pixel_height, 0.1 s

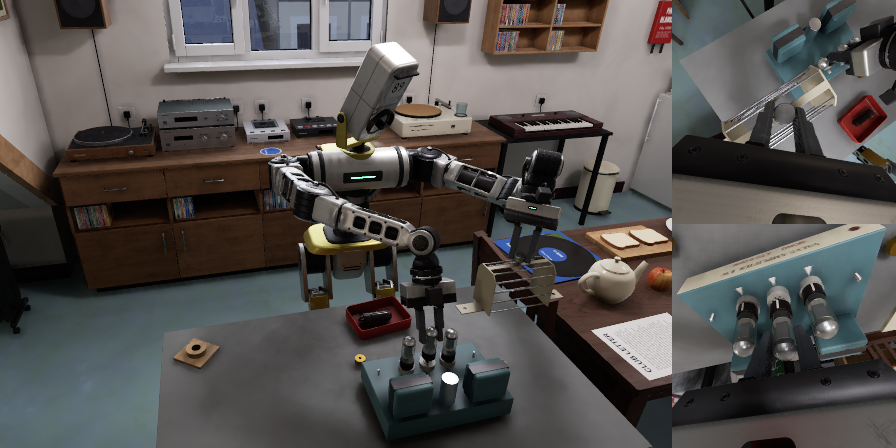R 217 716 838, 9 91 -41, 98 0 22, 27. L 415 567 933, -25 87 -43, -86 0 50, 25. Base. Camera 856, 1 47 88, 100 -1 0

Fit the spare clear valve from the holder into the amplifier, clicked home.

R429337135500500500494 L519255290500500500475 B500500500
